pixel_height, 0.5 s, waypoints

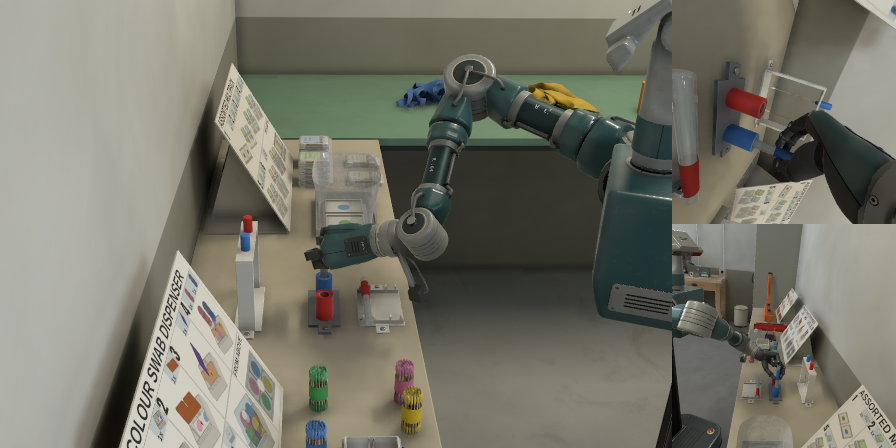R -12 750 1316, -39 44 81, -90 2 -44, 14, tips 14 33 125, 23 62 125, 7 61 125, -10 43 56, -22 42 51. Base. Camera 854, 1 46 89, 100 -1 0

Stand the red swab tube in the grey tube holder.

R324253104500500500514t500493500i500505500m499507500r500498506l501498506 B500500500
